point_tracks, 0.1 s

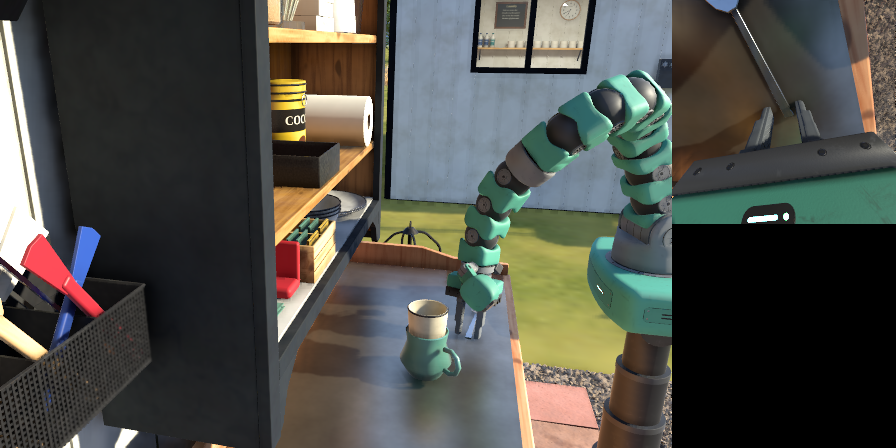R 290 233 1234, -9 98 17, 85 17 -49, 32. Camera 613, 0 -95 -31
0: (474.6, 276.5, 1.214)
1: (455.9, 326.3, 1.247)
2: (478.7, 332.5, 1.222)

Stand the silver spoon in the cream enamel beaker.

0: (474.6, 276.6, 1.214)
1: (462.6, 328.2, 1.240)
2: (471.5, 330.7, 1.230)
